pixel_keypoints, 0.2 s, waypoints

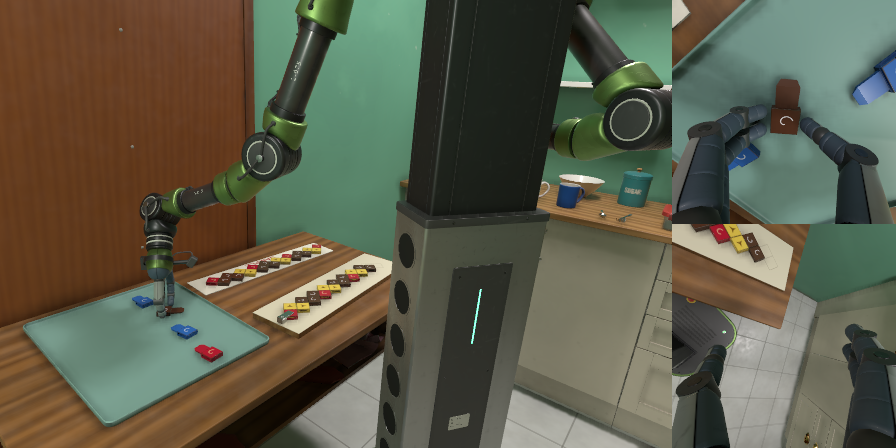R 316 -29 1177, -21 61 76, 28 -71 65, 126, tips 0 -75 146, 12 74 147, -12 74 147. L -423 202 1076, -4 95 31, 20 31 -93, 36, tips 0 27 145, 12 -26 146, -12 -27 146. Base. Camera 570, 5 -95 -31

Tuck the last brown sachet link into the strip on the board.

R636437500613512500619455500i500500500m500500500 L324556501326629504330615498t500501500i500501500m500501500 B500500500
